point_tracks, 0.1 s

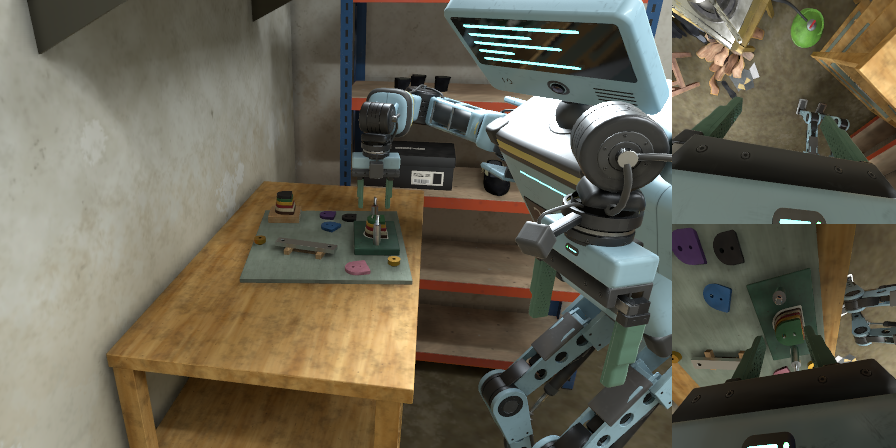R 93 -52 1277, -1 92 40, 100 2 -2, 54. L 252 120 554, 0 92 40, -25 -39 89, 110. Base. Camera 575, 0 -92 -40
0: (375.0, 154.1, 1.229)
1: (357.9, 201.4, 1.278)
2: (388.3, 201.9, 1.276)
10: (595.1, 233.2, 0.505)
11: (536.2, 303.5, 0.611)
12: (616.7, 375.7, 0.496)
base: (0.000, 0.000, 0.000)

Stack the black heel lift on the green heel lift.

0: (366.1, 141.8, 1.258)
1: (350.4, 188.3, 1.308)
2: (378.9, 188.9, 1.305)
10: (595.0, 232.9, 0.506)
11: (536.1, 303.3, 0.611)
12: (616.6, 375.3, 0.496)
